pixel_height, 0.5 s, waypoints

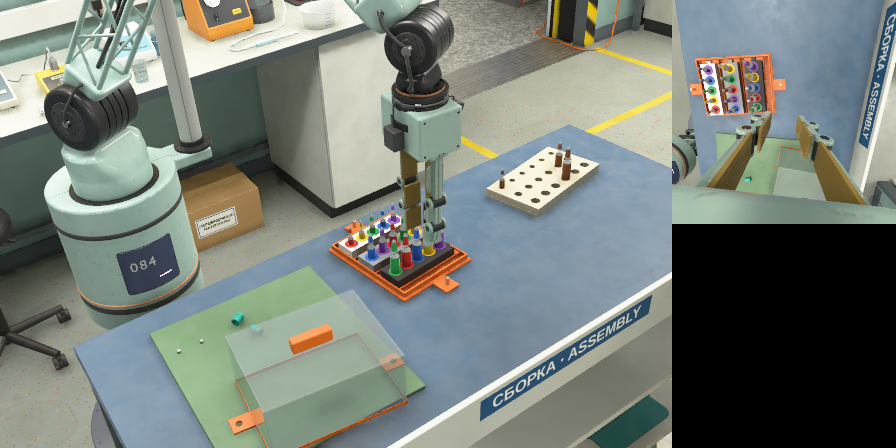R 85 736 1064, -1 100 1, 47 2 -88, 50. Base. Camera 930, -5 56 83, 100 9 0

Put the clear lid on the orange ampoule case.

R443242190498506499500 B500500500
